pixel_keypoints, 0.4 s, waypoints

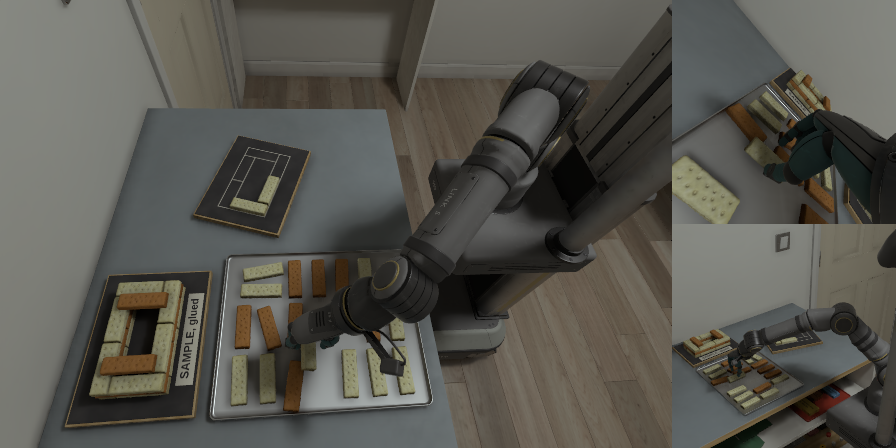R -41 191 573, -9 55 83, -99 -1 -11, 19, tips 13 17 105, 13 61 106, 5 36 62. Base. Camera 631, 6 -55 -83

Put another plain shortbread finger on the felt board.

R477649518484684514463685515t500500500i500500500m500500500 B500500500
